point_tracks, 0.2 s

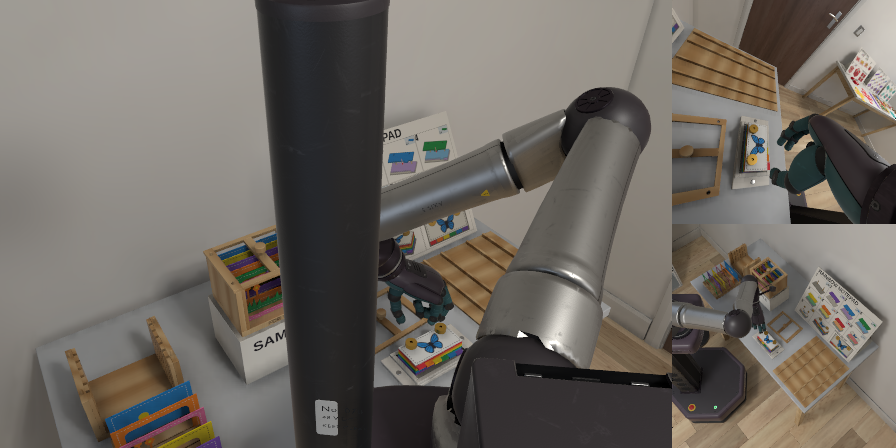R 136 156 954, 1 82 58, 99 -7 7, 35, tips 15 22 124, 24 72 125, 7 72 125, -10 41 66, -21 39 59. Base. Camera 811, -1 -82 -57
0: (420.5, 259.9, 0.885)
1: (399.0, 316.2, 0.952)
2: (431.1, 313.6, 0.956)
3: (0.015, 0.022, 0.124)
4: (0.024, 0.072, 0.125)
5: (0.007, 0.072, 0.125)
6: (-0.010, 0.041, 0.066)
7: (-0.021, 0.039, 0.059)
base: (0.000, 0.000, 0.000)

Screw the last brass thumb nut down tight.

0: (425.5, 247.5, 0.843)
1: (402.7, 307.5, 0.910)
2: (436.5, 304.8, 0.914)
3: (0.015, 0.021, 0.125)
6: (-0.010, 0.040, 0.066)
